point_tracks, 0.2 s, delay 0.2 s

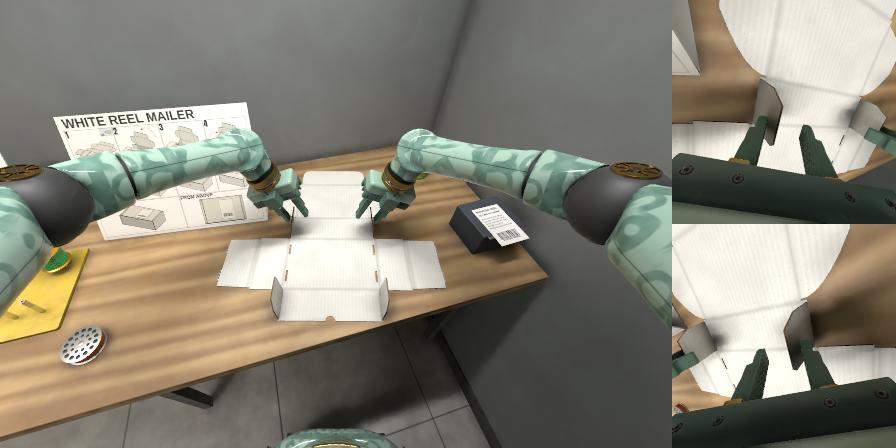R 82 -21 668, -37 56 74, 93 24 27, 40. L -101 -25 668, 37 55 75, 93 -24 -29, 40. Base. Head 0 50. Camera 567, 0 -64 -77
0: (392.9, 182.0, 0.579)
1: (356.7, 211.3, 0.660)
2: (378.2, 217.4, 0.676)
10: (267.5, 180.8, 0.578)
11: (305.3, 209.9, 0.659)
12: (284.1, 215.9, 0.676)
base: (0.000, 0.000, 0.000)
head: (0.002, 0.872)

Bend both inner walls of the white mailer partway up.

0: (398.6, 179.9, 0.582)
1: (364.5, 212.4, 0.662)
2: (386.5, 217.4, 0.676)
10: (261.8, 178.5, 0.582)
11: (297.5, 210.9, 0.662)
12: (275.8, 216.0, 0.677)
